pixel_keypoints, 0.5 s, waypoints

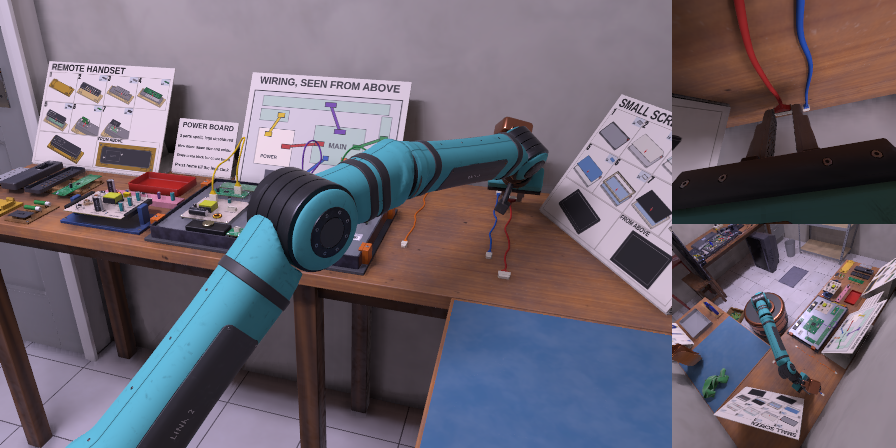R 410 -67 1303, 23 32 92, -95 -13 28, 21. Base. Camera 1347, -1 -90 -44

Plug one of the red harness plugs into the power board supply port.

R682383470682422473673421469 B500500500
